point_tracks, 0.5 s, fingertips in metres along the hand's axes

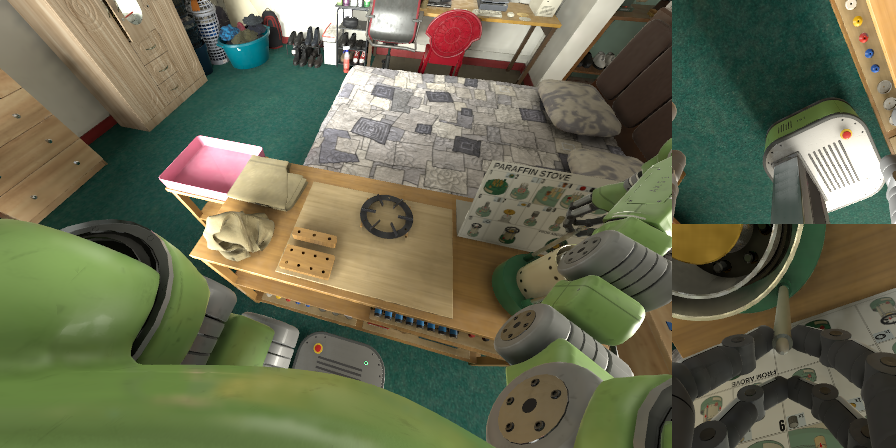R 656 5 611, 1 53 85, -83 -47 30, 6, tips 19 -11 146, 18 11 146, -18 7 146, -18 -3 146. L -496 291 684, 0 53 85, 70 -60 38, 126, tips 18 74 147, 18 -74 147, -18 -74 147, -18 74 147. Base. Camera 784, 0 -53 -85
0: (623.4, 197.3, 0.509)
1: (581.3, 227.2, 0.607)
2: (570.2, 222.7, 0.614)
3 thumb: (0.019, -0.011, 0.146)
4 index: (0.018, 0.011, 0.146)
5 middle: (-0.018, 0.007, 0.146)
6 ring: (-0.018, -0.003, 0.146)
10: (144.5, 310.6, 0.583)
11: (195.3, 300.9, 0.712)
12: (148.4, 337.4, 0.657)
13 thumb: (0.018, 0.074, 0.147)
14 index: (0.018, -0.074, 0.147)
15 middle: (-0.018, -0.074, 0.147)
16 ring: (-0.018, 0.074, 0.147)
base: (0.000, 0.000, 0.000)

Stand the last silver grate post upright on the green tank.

0: (617.6, 201.1, 0.520)
1: (575.8, 229.3, 0.619)
2: (567.6, 225.9, 0.625)
3 thumb: (0.018, 0.003, 0.139)
4 index: (0.018, -0.010, 0.135)
5 middle: (-0.018, -0.014, 0.134)
6 ring: (-0.018, 0.019, 0.134)
10: (144.5, 310.7, 0.583)
11: (195.2, 300.9, 0.712)
12: (148.4, 337.4, 0.657)
